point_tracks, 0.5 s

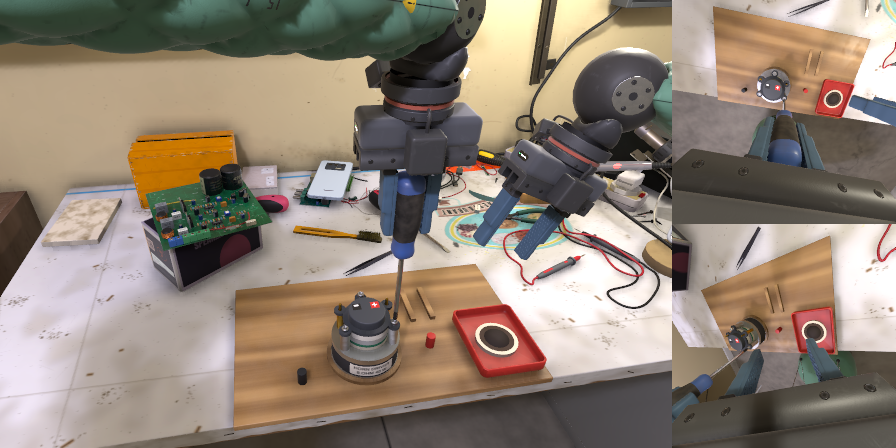R 216 22 576, -42 79 44, 89 27 37, 60. L 74 -3 481, -1 83 55, 99 -6 10, 29. Camera 1261, 1 -83 -56
0: (565.0, 160.5, 0.523)
1: (479.8, 232.3, 0.561)
2: (527.0, 248.4, 0.590)
10: (416.6, 110.5, 0.414)
11: (426.9, 218.5, 0.483)
12: (382.1, 221.1, 0.478)

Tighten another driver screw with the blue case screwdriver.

0: (565.2, 160.4, 0.522)
1: (479.9, 232.3, 0.561)
2: (527.1, 248.4, 0.590)
10: (417.2, 111.6, 0.414)
11: (406.5, 215.7, 0.489)
12: (403.6, 225.6, 0.473)
